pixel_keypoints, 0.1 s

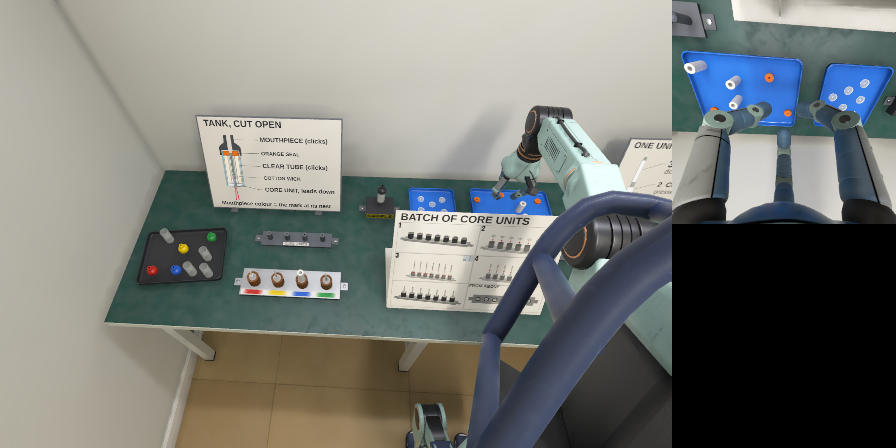R 479 -92 1035, 0 54 84, -87 -42 27, 33, tips 0 -25 147, 21 12 147, -21 12 147. Base. Camera 996, -2 -54 -84

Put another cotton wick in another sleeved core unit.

R701417514693465511672452514t500500500i500500500m500500500
